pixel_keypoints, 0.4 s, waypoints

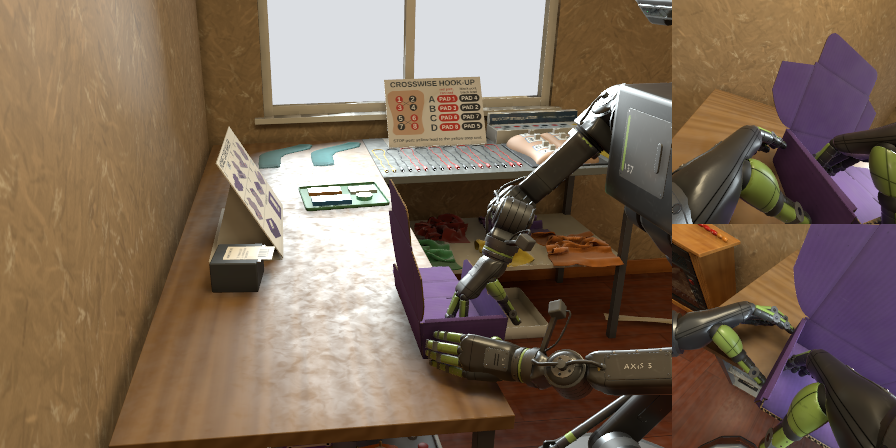R 292 202 1267, 27 95 17, -96 28 -2, 96, tips 14 -12 123, 27 96 127, 4 106 125, -13 107 122, -28 104 102. L 235 221 1220, -21 6 98, 97 17 20, 96, tips 16 11 123, 22 -94 127, 4 -106 125, -13 -107 122, -28 -104 102. Base. Camera 1447, -2 -93 -36

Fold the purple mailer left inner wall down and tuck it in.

R634568500677641500620666499t501500500i497501500m499501500r500500500l500500500 L652687500653681500594668500t499502499i499498499m500500500r500500500l501501500 B500500500
